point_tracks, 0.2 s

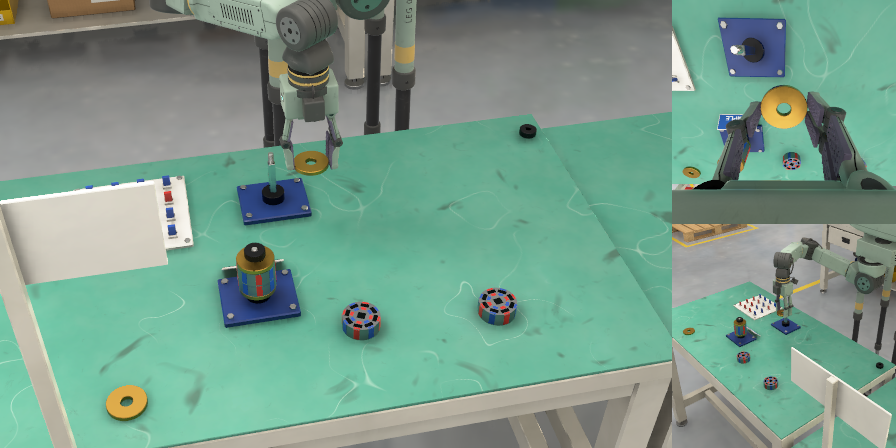R -41 -111 1540, 1 75 66, 98 -14 16, 57. Base. Camera 1088, 0 -75 -67
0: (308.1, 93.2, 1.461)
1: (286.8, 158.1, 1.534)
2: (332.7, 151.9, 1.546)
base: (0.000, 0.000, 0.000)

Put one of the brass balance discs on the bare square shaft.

0: (281.9, 78.3, 1.479)
1: (264.8, 142.4, 1.554)
2: (305.0, 137.1, 1.564)
